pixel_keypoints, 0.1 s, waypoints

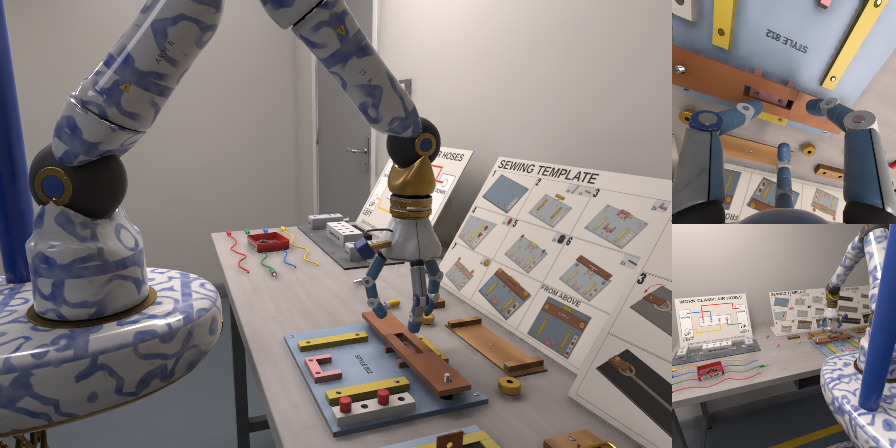R 106 133 730, -1 98 22, -16 -22 96, 63, tips 0 -36 147, 32 18 146, -40 23 147. Base. Camera 360, 0 -97 -22

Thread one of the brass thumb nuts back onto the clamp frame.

R575511527586637539561612514t500507500i493496500m507496500
